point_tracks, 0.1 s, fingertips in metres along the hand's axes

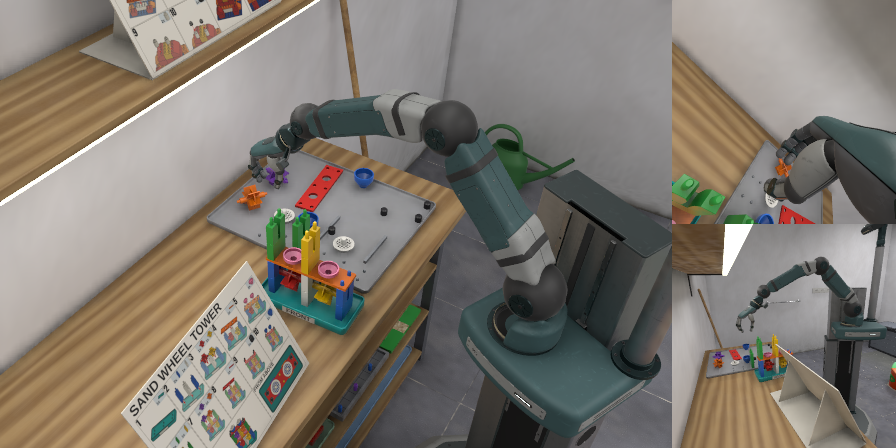R -159 -104 1689, 1 71 70, -83 -39 41, 33, tips 15 23 125, 21 70 125, 4 71 125. Base. Camera 1332, 3 -75 -66
0: (263.4, 138.4, 1.605)
1: (276.4, 182.9, 1.678)
2: (258.8, 174.8, 1.700)
3 thumb: (0.015, 0.023, 0.125)
4 index: (0.021, 0.070, 0.125)
5 middle: (0.004, 0.071, 0.125)
base: (0.000, 0.000, 0.000)

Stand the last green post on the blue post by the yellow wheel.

0: (264.2, 137.8, 1.605)
1: (277.1, 182.4, 1.679)
2: (259.4, 174.2, 1.700)
3 thumb: (0.015, 0.022, 0.125)
base: (-0.048, -0.001, 0.026)
